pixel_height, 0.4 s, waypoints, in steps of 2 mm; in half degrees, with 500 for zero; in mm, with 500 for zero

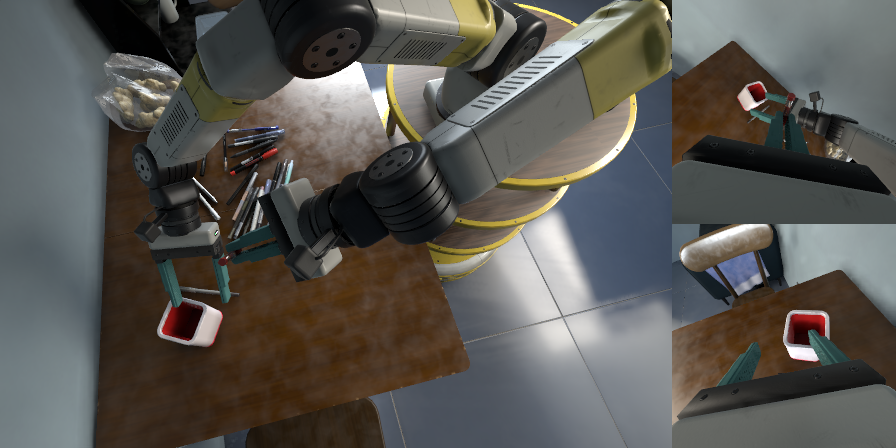R -280 644 126, 5 71 -70, -100 0 -8, 83. L -147 443 151, -80 60 -1, -38 -50 78, 7. Camera 1518, -3 92 39, 100 3 0

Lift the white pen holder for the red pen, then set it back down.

R200296437500500500527 L240250537500500500493
